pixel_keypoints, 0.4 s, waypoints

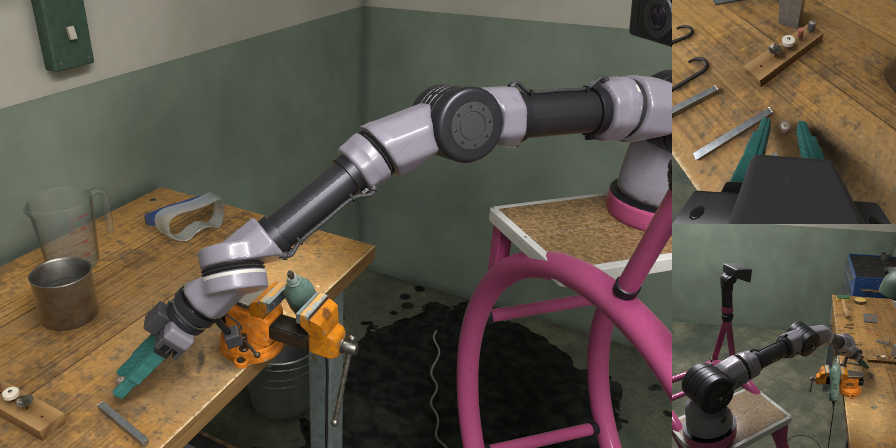R -313 230 931, -70 68 22, -17 -46 87, 33. Camera 1515, 0 -89 -46

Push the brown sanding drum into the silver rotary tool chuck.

R341650499
